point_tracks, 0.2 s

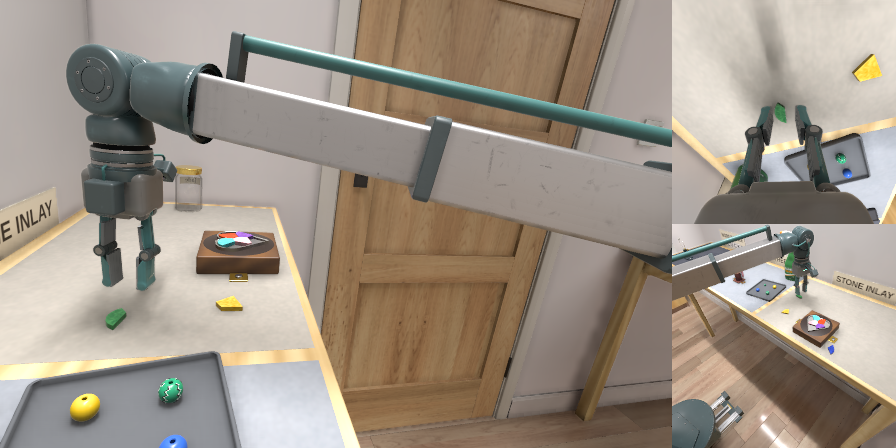R -263 64 456, -11 95 28, 99 12 1, 29. Base. Camera 1227, 12 -95 -28
0: (123.2, 180.0, 0.423)
1: (108.8, 270.7, 0.456)
2: (147.5, 275.1, 0.456)
base: (0.000, 0.000, 0.000)

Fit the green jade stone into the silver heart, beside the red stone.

0: (107.3, 196.2, 0.406)
1: (92.6, 289.5, 0.439)
2: (133.9, 293.3, 0.441)
